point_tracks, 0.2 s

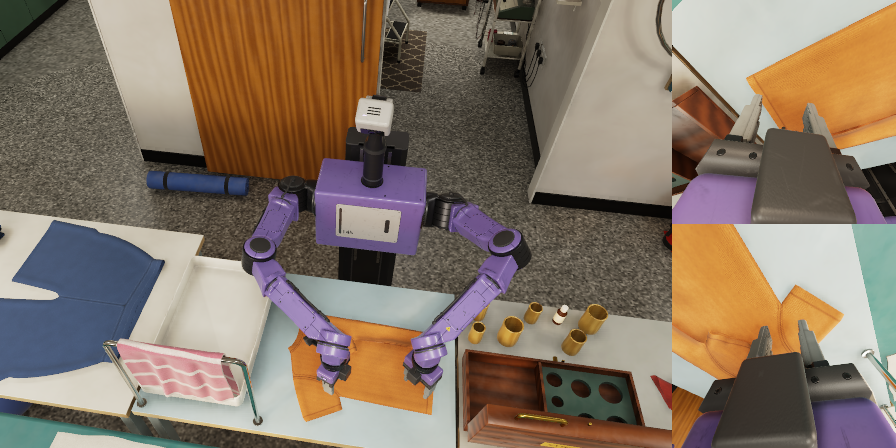R -7 439 1422, -1 68 73, -52 62 -59, 40. L 227 444 1420, -1 68 73, -68 -54 49, 60. Base. Camera 2215, 1 -68 -73
0: (332.7, 360.4, 1.334)
1: (338.1, 372.8, 1.440)
2: (326.9, 390.1, 1.405)
10: (423.1, 362.6, 1.332)
11: (406.3, 373.4, 1.439)
12: (428.2, 393.6, 1.400)
base: (0.000, 0.000, 0.000)

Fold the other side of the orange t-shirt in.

0: (328.6, 365.3, 1.331)
1: (332.4, 377.6, 1.436)
2: (324.9, 394.6, 1.402)
10: (425.1, 366.0, 1.332)
11: (410.6, 376.0, 1.441)
12: (427.7, 397.3, 1.399)
